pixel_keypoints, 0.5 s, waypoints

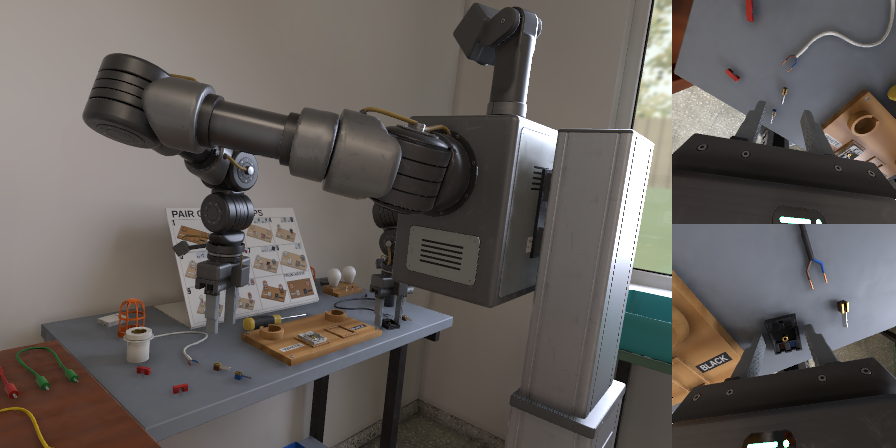R 139 253 1201, -9 99 12, 84 1 54, 56. L -216 184 855, -9 99 12, 32 -9 94, 50. Base. Camera 403, 9 -99 -12

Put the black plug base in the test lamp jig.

R556575500544642506558640494 L389551500 B500500500
